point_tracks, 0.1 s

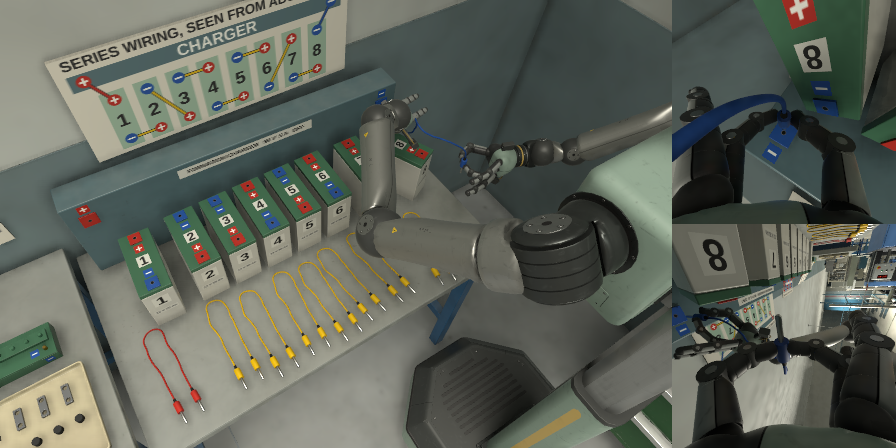R 337 -159 1307, -98 16 -14, 21 81 -55, 9, tips 0 -16 128, 23 78 145, 0 11 130, -23 78 145. L 164 -291 1381, 11 -15 98, -82 54 18, 10, tips 0 15 145, 23 -87 141, 0 -12 146, -23 -87 141. Base. Camera 1918, 2 -57 -82
0: (502.0, 157.2, 1.323)
1: (458.6, 159.8, 1.315)
2: (462.4, 167.8, 1.299)
3: (0.000, -0.016, 0.128)
4: (0.023, 0.078, 0.145)
5: (0.000, 0.011, 0.130)
6: (-0.023, 0.078, 0.145)
10: (393.1, 117.9, 1.263)
11: (388.3, 123.4, 1.383)
12: (397.2, 117.3, 1.378)
13: (0.000, 0.015, 0.145)
14: (0.023, -0.087, 0.141)
15: (0.000, -0.012, 0.146)
16: (-0.023, -0.087, 0.141)
base: (0.000, 0.000, 0.000)

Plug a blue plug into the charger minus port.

0: (502.1, 157.2, 1.323)
1: (459.2, 161.0, 1.312)
2: (461.9, 166.5, 1.301)
3: (0.000, -0.008, 0.124)
5: (0.000, -0.004, 0.121)
10: (392.7, 117.0, 1.267)
11: (388.9, 121.0, 1.387)
12: (394.9, 117.0, 1.383)
13: (0.000, 0.005, 0.141)
14: (0.023, -0.088, 0.140)
15: (0.000, 0.003, 0.140)
16: (-0.023, -0.088, 0.140)
